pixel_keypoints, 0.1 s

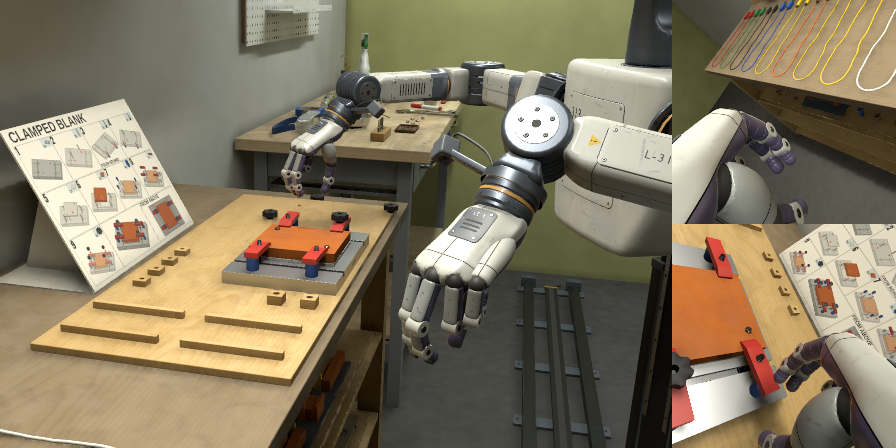R -49 -71 1560, -6 96 26, -87 8 -49, 46, tips 15 16 124, 24 77 125, 6 77 125, -10 41 66, -21 39 59. L 103 115 769, -7 96 27, 73 -14 67, 32, tips 15 -23 124, 23 -70 126, 6 -70 125, -10 -40 66, -22 -39 59. Base. Camera 494, 3 -96 -29

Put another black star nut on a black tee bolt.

R461351530474436528441437533t500500500i500500500m500500500r500500500l500500500 L615498500618664498586681502t500500500m500500500r500500500l500500499 B500500500
